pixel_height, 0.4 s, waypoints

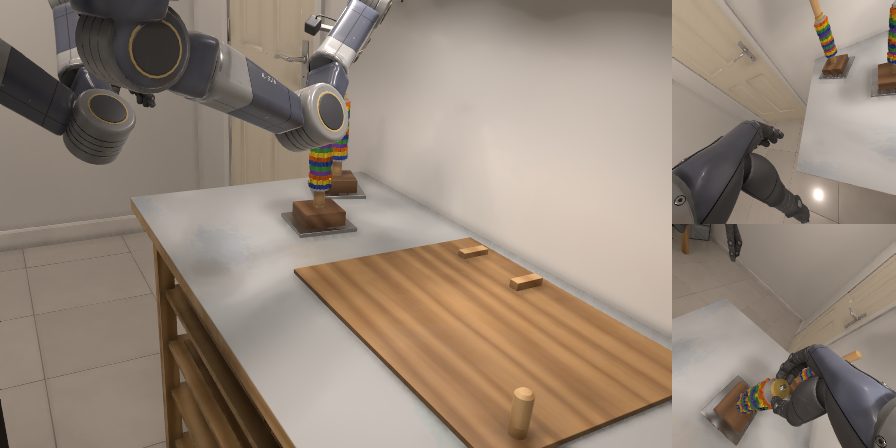R -14 244 1258, 0 100 0, -56 0 83, 23, tips 15 28 124, 24 67 125, 6 67 124, -10 43 56, -22 41 51. L -411 261 1269, 0 100 0, -41 0 -91, 96, tips 15 12 123, 21 -106 124, 4 -106 125, -13 -107 122, -28 -104 102. Base. Camera 501, 2 37 93, 100 -5 0

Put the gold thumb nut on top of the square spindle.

R322108255500500500485t501511498i499493498m500495498r500500500l501500500 L130105240500500500500 B500500500
